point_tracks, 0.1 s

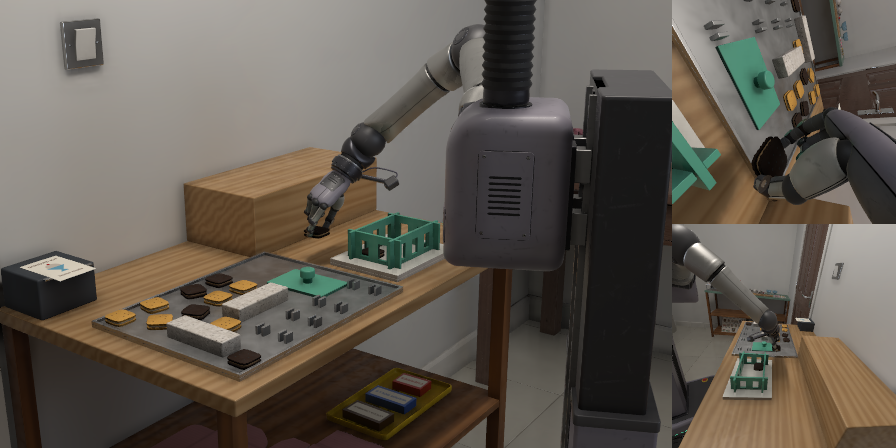R -35 10 1791, -29 83 48, -58 25 -77, 24, tips 13 14 104, 12 64 105, 5 37 54, -8 34 48. Base. Camera 1421, -1 -95 -30
0: (334.9, 175.9, 1.733)
1: (323.9, 225.2, 1.808)
2: (310.6, 230.7, 1.774)
3: (0.013, 0.014, 0.104)
4: (0.012, 0.064, 0.105)
5: (0.005, 0.037, 0.054)
6: (-0.008, 0.034, 0.048)
base: (0.000, 0.000, 0.000)

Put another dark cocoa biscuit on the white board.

0: (356.9, 165.7, 1.745)
1: (343.4, 215.7, 1.816)
2: (334.8, 219.2, 1.794)
3: (0.013, 0.026, 0.103)
4: (0.014, 0.052, 0.103)
5: (0.005, 0.038, 0.053)
6: (-0.008, 0.035, 0.048)
